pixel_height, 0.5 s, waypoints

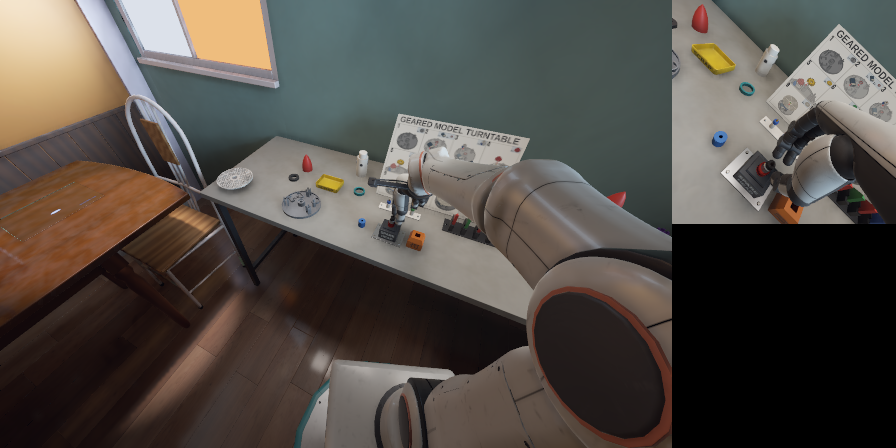R 198 542 542, 0 100 0, 21 0 98, 19, tips 19 47 176, 34 87 178, 9 87 178, -14 57 94, -30 55 84. Camera 635, 0 73 68, 100 0 0

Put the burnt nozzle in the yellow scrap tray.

R398216093500500500501t502499501i500499500m500500500r500501499l500501500
